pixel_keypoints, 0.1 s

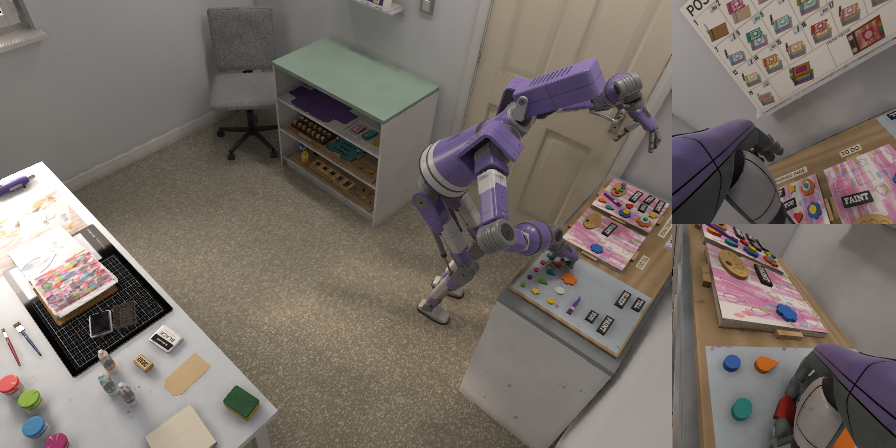R 852 159 1847, -1 70 72, 100 0 1, 15, tips 17 25 106, 17 66 107, 6 44 74, -10 40 66. L 1075 -289 1743, -1 69 72, -84 -39 37, 96, tips 15 12 123, 21 -106 124, 4 -106 125, -13 -107 122. Base. Camera 1440, 1 -70 -72

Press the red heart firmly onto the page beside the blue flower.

R731530501717561501723561501t501504498i500497498m500500497r500500497 L810337500 B500500500
